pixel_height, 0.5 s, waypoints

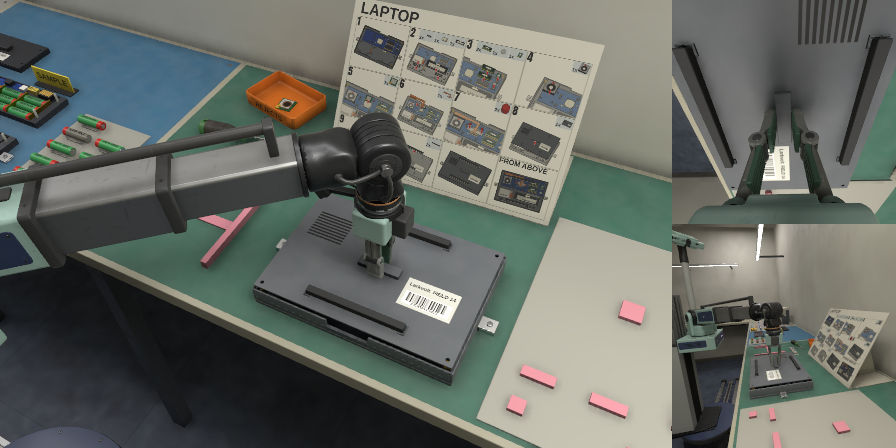R 23 763 611, -1 100 0, 48 0 88, 17. Base. Camera 820, -4 74 67, 100 6 0

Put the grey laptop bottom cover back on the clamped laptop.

R379265047500500500483 B500500500
